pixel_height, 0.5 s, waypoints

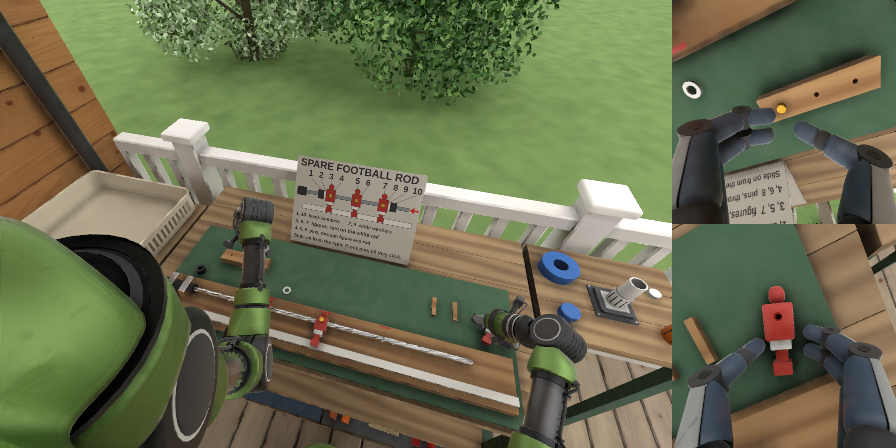R 425 801 345, 20 94 28, 81 0 -58, 42, tips 0 -30 145, 12 29 147, -12 29 146. L -253 757 581, 0 100 0, -75 0 66, 18, tips 0 18 130, 12 -17 131, -12 -17 131. Base. Head 29 47. Camera 837, 0 73 68, 100 0 0

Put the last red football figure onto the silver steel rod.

R491331035500500500484t500508500i500492500m500492500 L255252080500500500501t500500500i500500500m500500500 B500500500
